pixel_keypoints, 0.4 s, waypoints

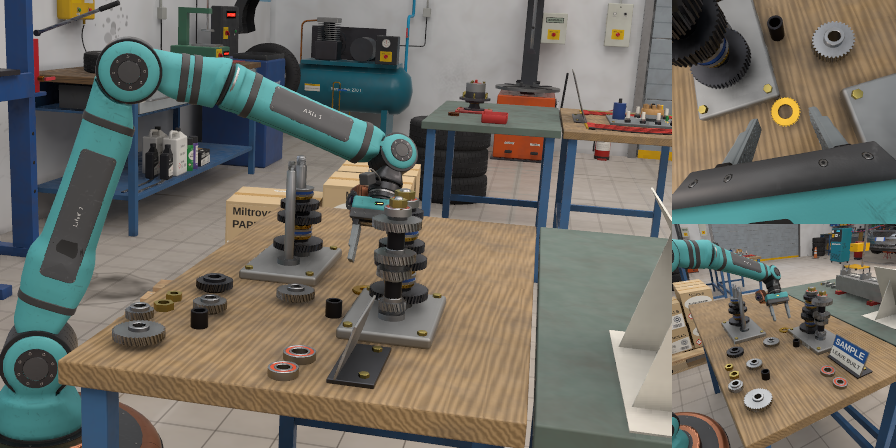R 69 66 1806, -21 91 -35, -95 -11 28, 68. Base. Camera 536, 5 -97 -23

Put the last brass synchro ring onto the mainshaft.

R540503492 B500500500
